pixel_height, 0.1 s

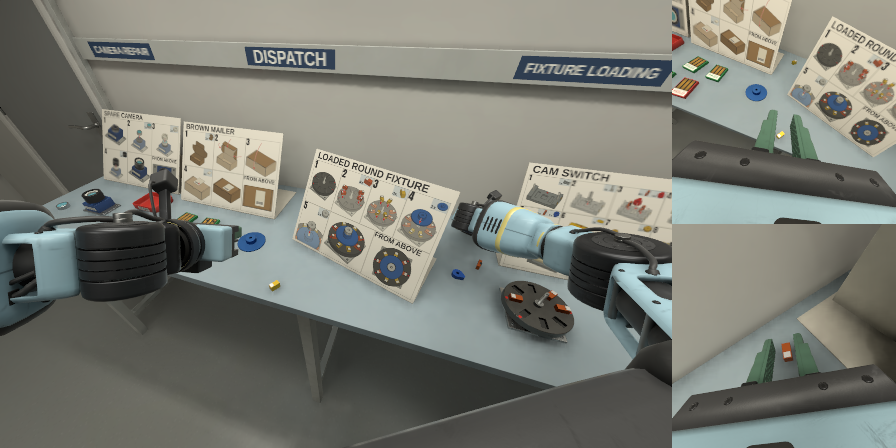R 469 521 634, 58 55 60, 72 -1 -69, 27. L -200 308 346, 8 56 82, 100 0 -10, 20. Base. Head -12 40. Camera 573, 0 64 77, 100 0 0

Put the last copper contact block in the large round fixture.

R476224034500500500501 L227231265 B500500500 E500500
